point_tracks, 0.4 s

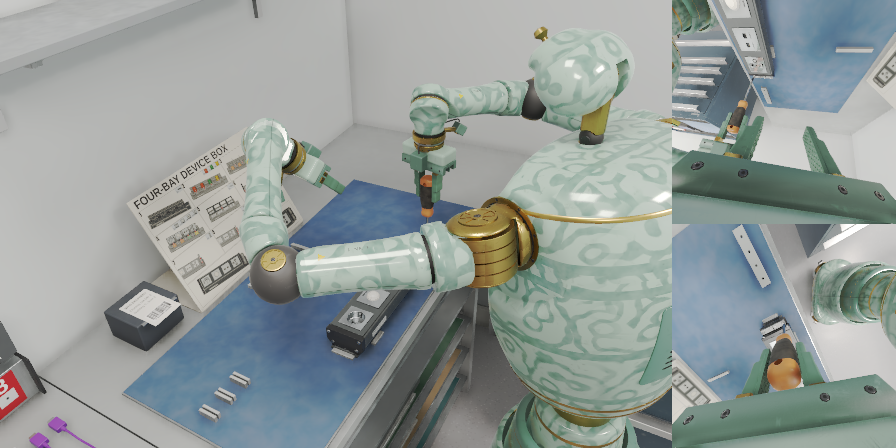R 206 -69 1292, 8 82 56, 70 36 -62, 33. L -16 -87 1229, 55 31 77, -68 -37 64, 55. Base. Camera 904, -8 -82 -56
0: (427.9, 144.0, 1.225)
1: (417.8, 188.5, 1.308)
2: (436.7, 196.1, 1.276)
10: (293.0, 159.5, 1.136)
11: (315.7, 176.4, 1.253)
12: (339.4, 187.8, 1.205)
base: (0.000, 0.000, 0.000)

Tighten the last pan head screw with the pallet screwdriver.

0: (427.7, 143.6, 1.225)
1: (422.6, 192.4, 1.292)
2: (431.3, 191.3, 1.293)
10: (292.9, 159.7, 1.137)
11: (315.6, 176.5, 1.253)
12: (339.3, 188.0, 1.205)
